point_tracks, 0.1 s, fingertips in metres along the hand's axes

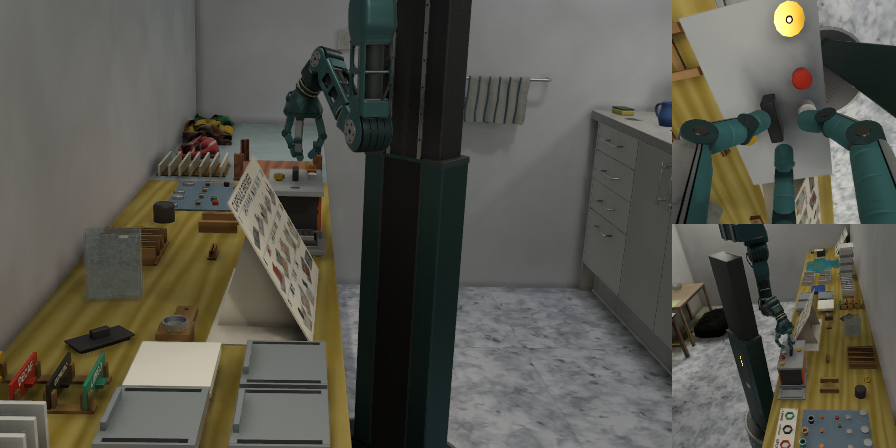R -85 -177 2068, -4 96 28, 77 20 -60, 30, tips 0 -23 152, 20 11 152, -21 12 153. Base. Camera 620, 3 -96 -27
0: (302.5, 104.3, 2.035)
1: (293.8, 150.7, 2.083)
2: (308.7, 153.7, 2.053)
3 thumb: (0.000, -0.023, 0.152)
4 index: (0.020, 0.011, 0.152)
5 middle: (-0.021, 0.012, 0.153)
base: (0.000, 0.000, 0.000)

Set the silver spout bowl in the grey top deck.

0: (288.5, 101.9, 1.994)
1: (279.4, 149.7, 2.038)
2: (296.2, 152.1, 2.014)
4 index: (0.021, 0.011, 0.152)
5 middle: (-0.020, 0.012, 0.153)
